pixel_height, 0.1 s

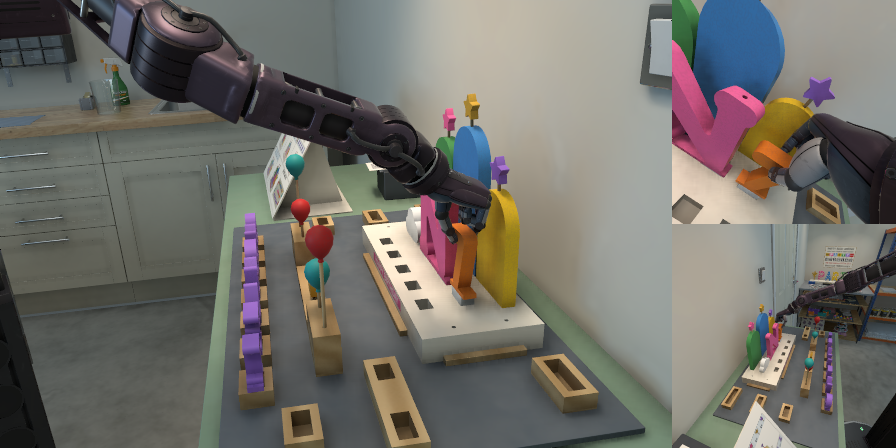R 164 311 751, 9 98 19, 98 -12 15, 8, tips 13 24 104, 13 52 105, 5 38 52, -9 36 47, -18 35 43. Base. Camera 463, -2 36 93, 100 6 0

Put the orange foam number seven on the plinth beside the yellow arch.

R463237146500500500492t501511497i501489496m500500500r500500500l501499501
